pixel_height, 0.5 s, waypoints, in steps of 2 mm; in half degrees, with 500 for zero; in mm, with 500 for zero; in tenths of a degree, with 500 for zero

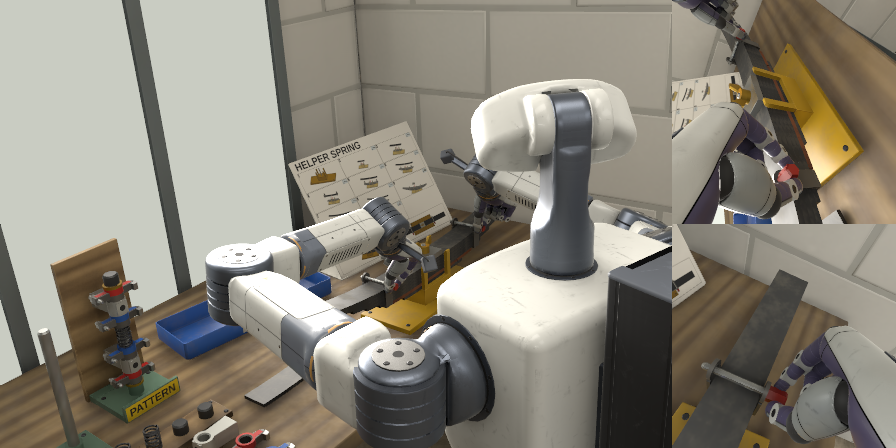R 269 679 1566, -24 95 21, 66 0 76, 1, tips 15 35 124, 16 59 125, 7 44 66, -9 40 58, -21 40 53. L 53 681 1318, -32 91 27, -65 0 -76, 1, tips 15 -35 124, 16 -58 125, 7 -44 66, -10 -41 58, -21 -39 53. Base. Camera 1598, -3 38 92, 100 9 0

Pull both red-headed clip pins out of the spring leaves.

R490227459500500500499t502516494i502484494m500501496r499502498l500502498 L404287459500500500499t502483494i503517493m500499498r499499498l500498498 B500500500
